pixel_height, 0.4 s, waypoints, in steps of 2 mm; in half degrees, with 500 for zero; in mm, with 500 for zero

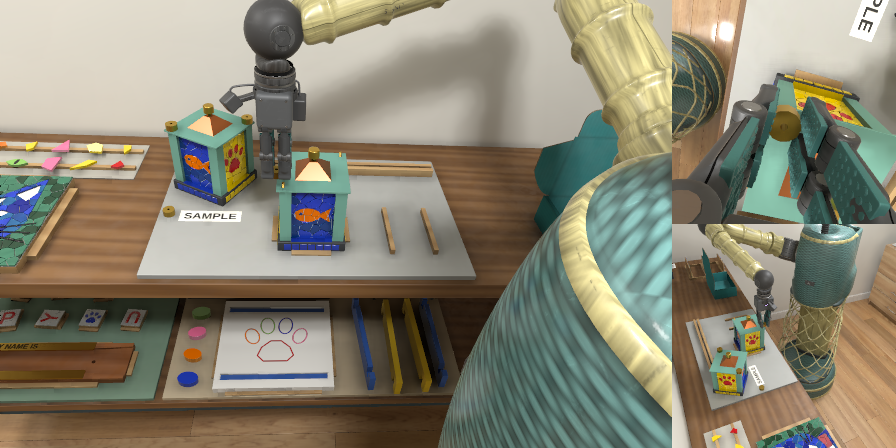R -74 453 699, 0 100 0, -4 0 100, 20. Camera 1512, 4 64 77, 100 -7 0

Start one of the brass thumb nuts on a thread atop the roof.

R282170524500501500480
